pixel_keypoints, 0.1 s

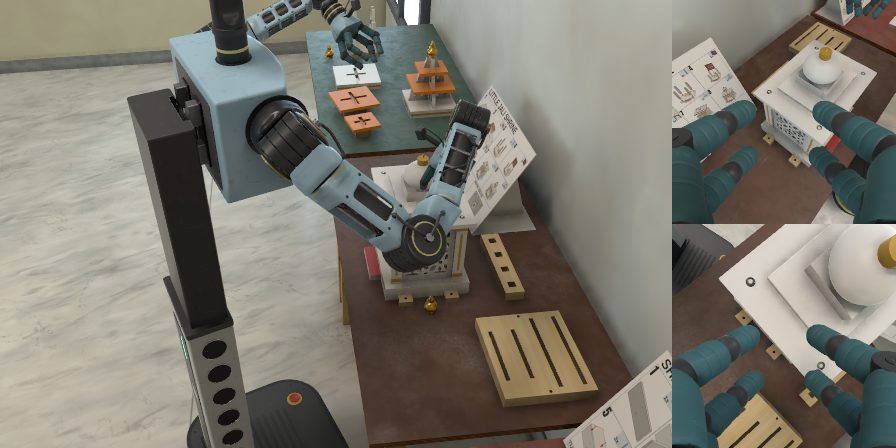R 228 -93 1506, -17 52 84, 55 -65 52, 30, tips 19 -24 131, 19 23 131, -19 23 131, -19 -23 131. L 87 -439 1744, 60 79 -11, -70 45 -55, 37, tips 19 27 131, 19 -27 131, -19 -27 131, -19 27 131. Base. Camera 1198, -3 -79 -62

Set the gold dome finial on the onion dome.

R615419505597485496604459503t500499500i500501500m500501500r500499500 L505199500523256499540244501i500500500m500500500r500501500 B500500500
